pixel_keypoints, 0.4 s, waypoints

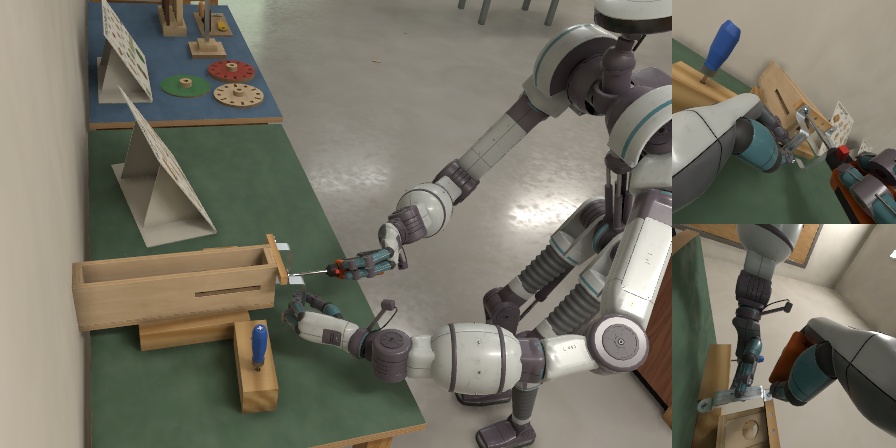R 23 100 1410, -91 29 -29, 33 12 -94, 36, tips 26 30 154, 30 87 155, 5 86 154. L -72 173 1413, -36 -38 85, 93 -7 37, 2, tips 22 -47 153, 31 -69 155, 6 -69 154. Base. Camera 1888, 13 -79 -60

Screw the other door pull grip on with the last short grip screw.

R555540500505562494511567504t501528492i499482495m500494499 L485652499471611499465611500t501477491i498515494m500508496 B500500500
